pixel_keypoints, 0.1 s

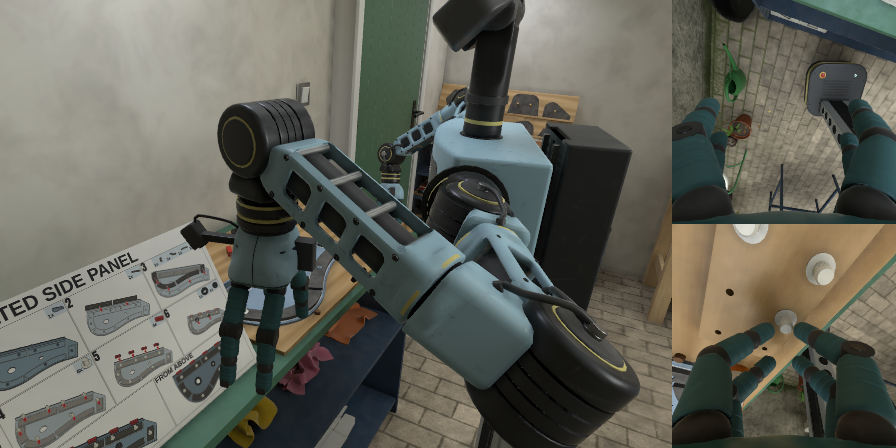R 161 7 1491, -3 99 13, 100 3 5, 16, tips 18 -16 131, 19 16 131, -19 16 131, -19 -16 131. L -73 124 527, -4 92 38, 22 -36 90, 112, tips 19 66 131, 19 -66 131, -19 -66 131, -19 66 131. Base. Camera 1444, 5 -92 -38

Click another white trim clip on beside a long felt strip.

R553446501546504501555504501t500505500i500495500m500494500r500505500 B500500500
